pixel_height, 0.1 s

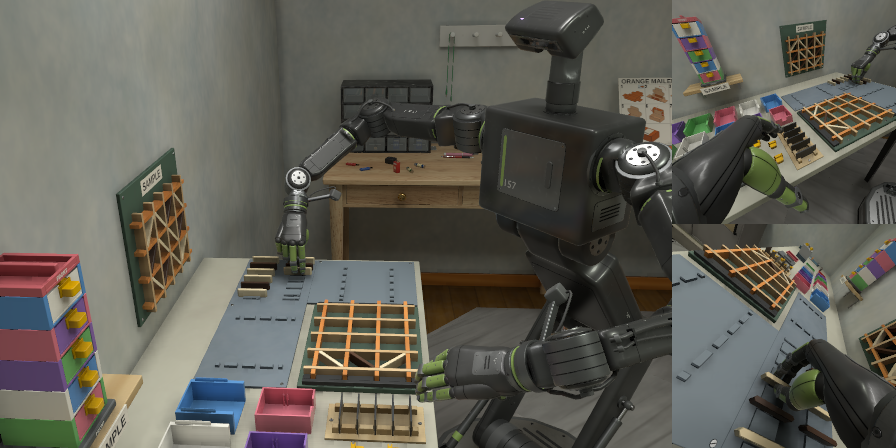R -107 705 1410, -1 100 -7, -8 -7 -99, 3, tips 15 38 124, 24 55 125, 6 56 125, -10 38 60, -22 41 51. L 180 585 767, -3 85 53, 97 16 -20, 96, tips 15 12 123, 21 -106 124, 4 -106 125, -13 -107 122, -28 -104 102. Base. Camera 731, -1 38 92, 100 2 0

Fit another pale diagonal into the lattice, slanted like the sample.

R298261043500500500497t502515494i498492497m499492496r500500500l501499501 L462383146
